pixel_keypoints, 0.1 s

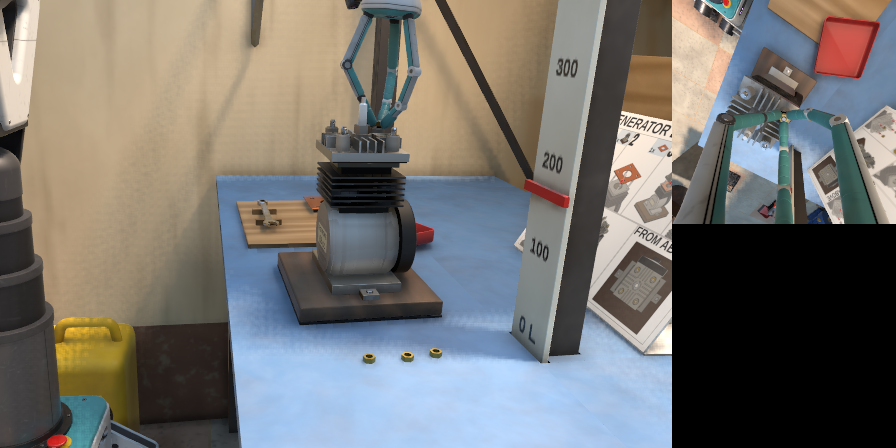R 64 -153 903, -9 97 23, 97 3 25, 8, tips 0 -10 199, 9 6 198, -9 5 199. Camera 1121, 5 -96 -29

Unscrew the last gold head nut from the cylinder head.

R550215500535342497548343502i501501501m499501500
